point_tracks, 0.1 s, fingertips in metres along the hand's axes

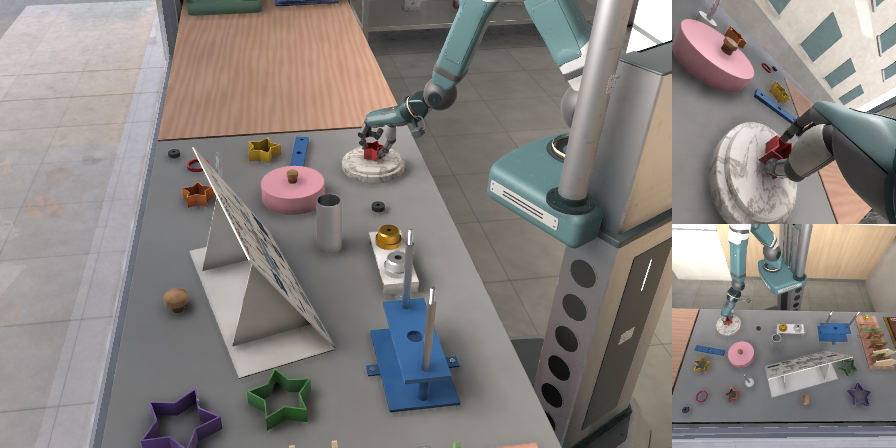R 93 -188 1694, -17 70 69, -90 -40 18, 17, tips 15 25 124, 16 69 125, 6 44 67. Base. Camera 873, -1 -82 -57
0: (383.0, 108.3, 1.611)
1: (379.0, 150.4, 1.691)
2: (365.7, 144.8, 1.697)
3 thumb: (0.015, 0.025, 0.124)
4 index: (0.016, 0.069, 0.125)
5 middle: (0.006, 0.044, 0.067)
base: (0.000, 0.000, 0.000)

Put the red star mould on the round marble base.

0: (382.9, 110.3, 1.614)
1: (376.1, 151.1, 1.695)
2: (368.4, 147.8, 1.699)
3 thumb: (0.015, 0.029, 0.123)
4 index: (0.016, 0.065, 0.124)
base: (0.000, 0.000, -0.001)
